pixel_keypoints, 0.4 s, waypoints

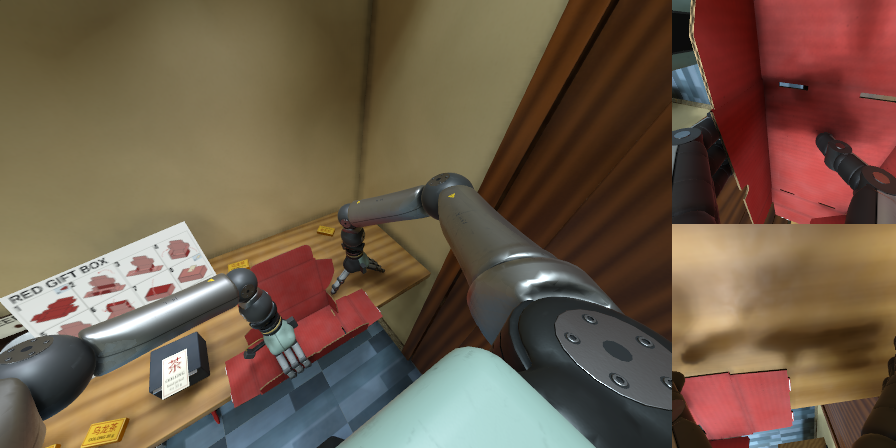R 81 216 883, 12 78 61, 86 -39 32, 126, tips 0 -102 125, 23 102 129, 0 102 129, -23 103 129. L -118 383 680, 33 80 51, -43 -35 83, 68, tips 0 42 144, 23 -43 146, 0 -43 147, -23 -43 147. Base. Camera 1548, 0 -75 -66

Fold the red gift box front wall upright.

R506550499494598492527571493t500500500i500500500m500500500r500499500 L442662509456679509465718497t500502501i500501500m500501500r500502500 B500500500
